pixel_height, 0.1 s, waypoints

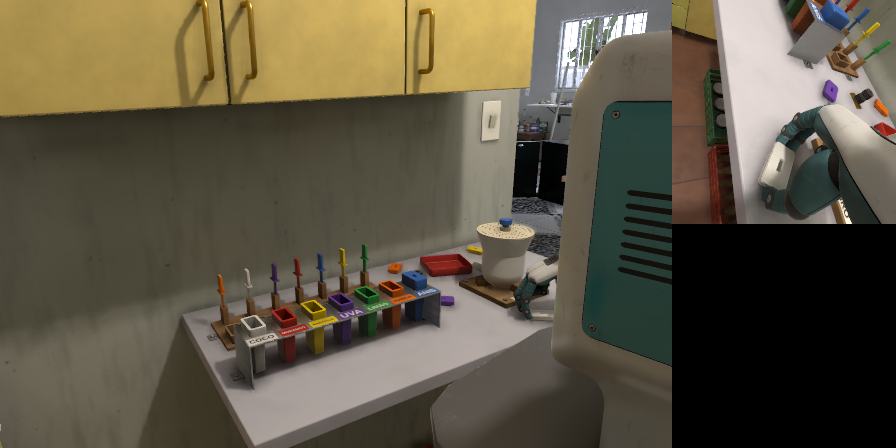R 433 501 965, -2 100 0, -99 -2 14, 47, tips 15 16 124, 24 78 125, 6 78 125, -10 40 63, -21 40 57. Base. Camera 517, -1 28 96, 100 3 0

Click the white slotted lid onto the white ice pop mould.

R532298053500501500485t503537490i498480496m499481495r500500495l500500497 B500500500
